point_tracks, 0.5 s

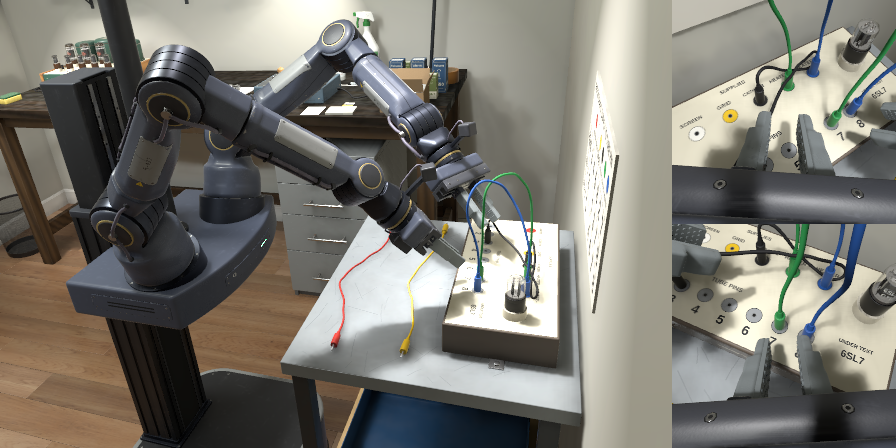R 205 56 1004, 76 56 33, 13 36 -92, 22. L 279 -11 1059, 51 82 -28, -82 35 -46, 22. Base. Camera 1492, -9 -88 -47
0: (402.6, 216.8, 0.965)
1: (448.7, 250.4, 1.023)
2: (456.5, 260.3, 0.984)
10: (449.6, 165.7, 1.092)
11: (478.1, 221.1, 1.050)
12: (493.9, 213.3, 1.069)
base: (0.000, 0.000, 0.000)

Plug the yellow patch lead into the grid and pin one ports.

0: (398.5, 198.4, 0.932)
1: (432.5, 245.3, 0.997)
2: (444.4, 252.1, 0.959)
10: (439.2, 128.0, 1.105)
11: (456.8, 188.3, 1.089)
12: (474.7, 180.6, 1.102)
